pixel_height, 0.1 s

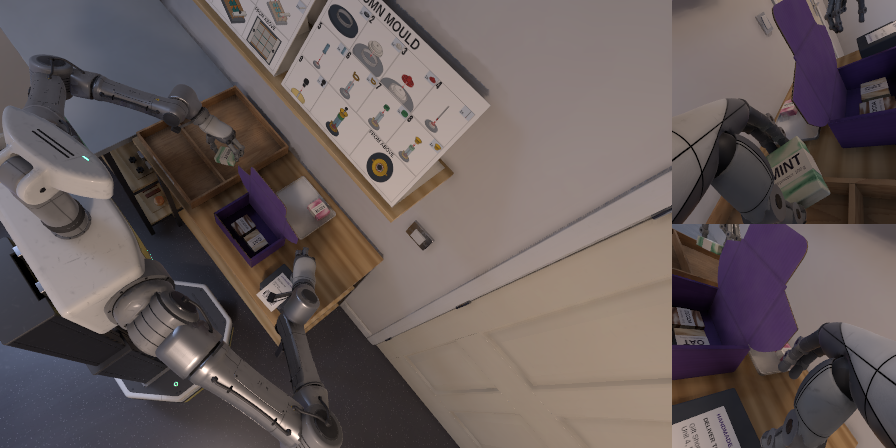R 114 1254 393, 1 97 23, 13 -23 96, 69, tips 12 8 134, 25 93 135, 7 94 135, -11 43 71. L -154 1252 803, 18 98 -12, -94 21 27, 65, tips 12 -10 134, 26 -91 136, 7 -91 135, -11 -47 60. Base. Camera 1400, 17 90 40, 98 -19 0

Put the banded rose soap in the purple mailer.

R309262147498480498501t500500500m500499500r500500500 L215160147496481498485t500482499i500508499m500509498r500500500 B500500500
